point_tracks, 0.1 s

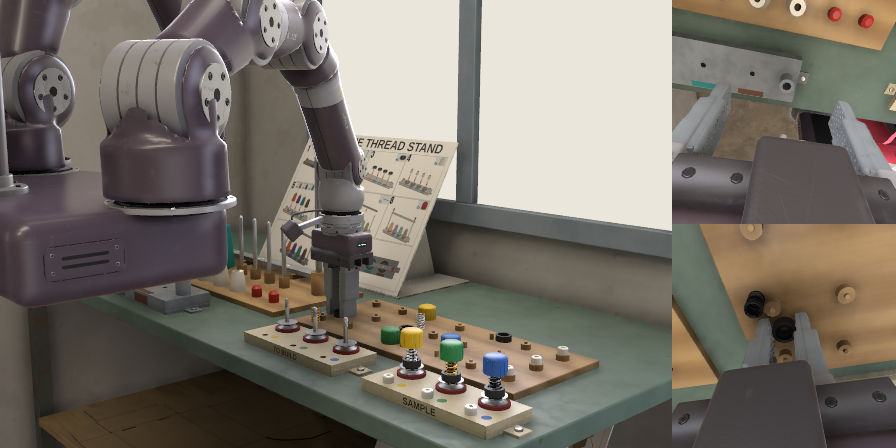R 8 132 1356, 0 99 16, 65 12 -75, 22. L -231 -52 1459, 0 99 17, 64 12 -75, 94. Base. Camera 385, -1 -99 -17
0: (340.4, 231.5, 1.337)
1: (331.8, 303.8, 1.372)
2: (349.1, 309.1, 1.341)
10: (196.6, 121.2, 1.438)
11: (217.0, 195.7, 1.416)
12: (181.7, 189.1, 1.502)
base: (0.000, 0.000, 0.000)

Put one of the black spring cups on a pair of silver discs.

0: (339.6, 225.2, 1.334)
1: (335.4, 299.2, 1.361)
2: (343.7, 301.6, 1.346)
10: (196.7, 121.2, 1.439)
11: (217.0, 195.7, 1.416)
12: (181.7, 189.1, 1.502)
